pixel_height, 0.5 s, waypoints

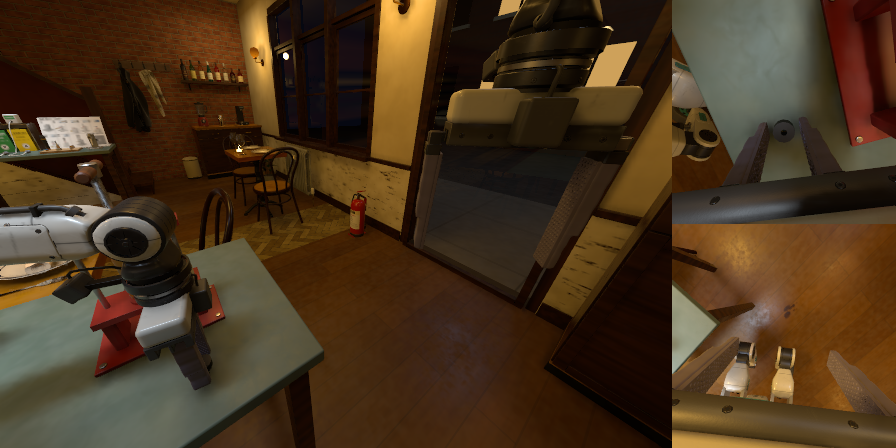R 178 151 235, 0 100 0, 96 0 -29, 128. L -226 381 225, 0 100 0, -46 0 89, 44. Base. Head 17 27. Camera 394, 0 46 89, 100 0 0

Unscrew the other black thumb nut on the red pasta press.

R478244243 L136328131500565500500 B500500500
